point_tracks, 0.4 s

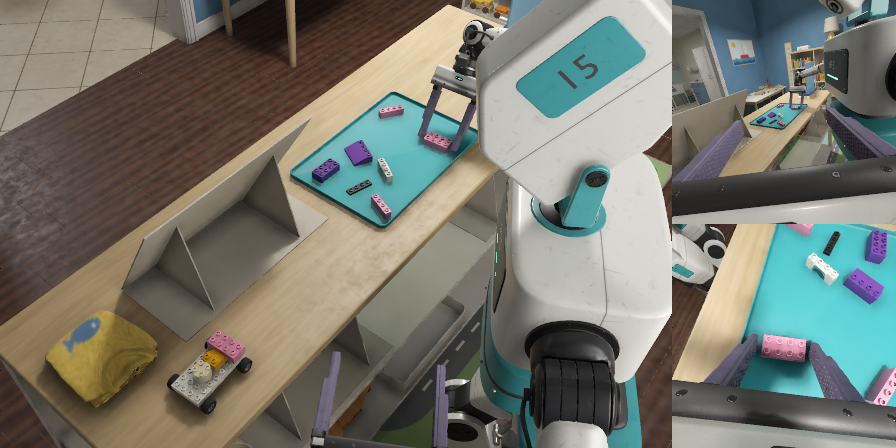R 251 -208 1669, -33 90 29, -82 -42 38, 79. L 68 195 909, 15 -67 73, 99 11 -10, 128. Base. Camera 1099, 0 -68 -73
0: (456.2, 91.0, 1.634)
1: (455.7, 145.6, 1.650)
2: (420.0, 130.4, 1.688)
10: (376.8, 452.1, 0.822)
11: (442.1, 377.0, 0.901)
12: (331.2, 362.3, 0.916)
base: (0.000, 0.000, 0.000)

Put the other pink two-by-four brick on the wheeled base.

0: (456.2, 90.9, 1.634)
1: (450.8, 143.5, 1.655)
2: (424.7, 132.3, 1.683)
10: (376.6, 452.2, 0.822)
11: (442.1, 377.1, 0.901)
12: (331.2, 362.2, 0.916)
